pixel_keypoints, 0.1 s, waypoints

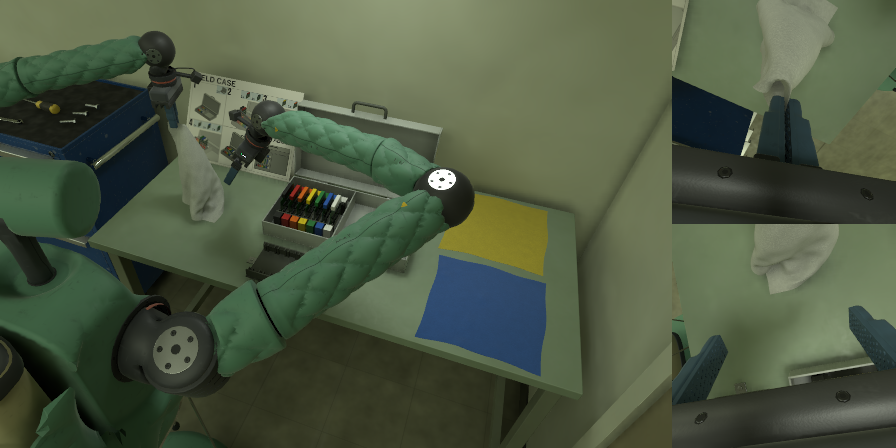R -271 -157 1292, -51 51 70, 33 -64 70, 110. L -457 -286 1301, -3 73 68, -8 68 -73, 2. Base. Camera 1835, 3 -73 -68

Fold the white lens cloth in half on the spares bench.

R421377501391434499413396499 L326271479333337478338329483 B500500500
